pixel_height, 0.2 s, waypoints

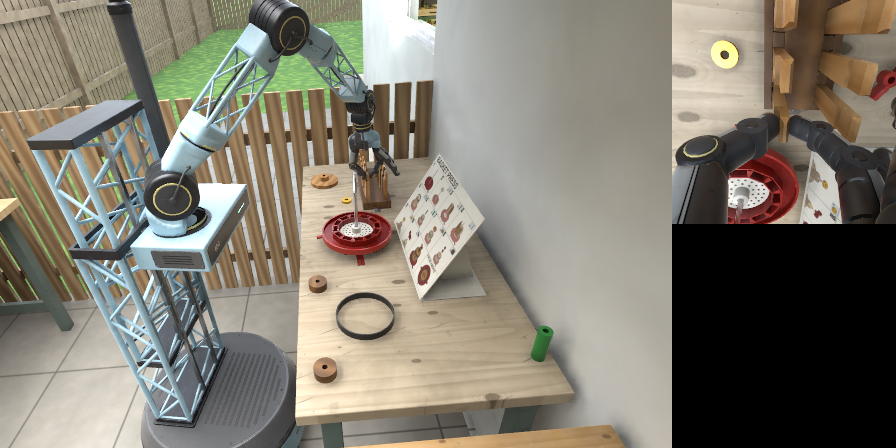R 81 684 1401, 8 100 1, 100 -8 6, 3, tips 0 -15 175, 30 106 171, 0 12 177, -30 106 171. Base. Camera 829, -3 54 84, 100 6 0

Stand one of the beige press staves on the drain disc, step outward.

R367171152500500500497t500512495i500493504m500480491r500493504 B500500500
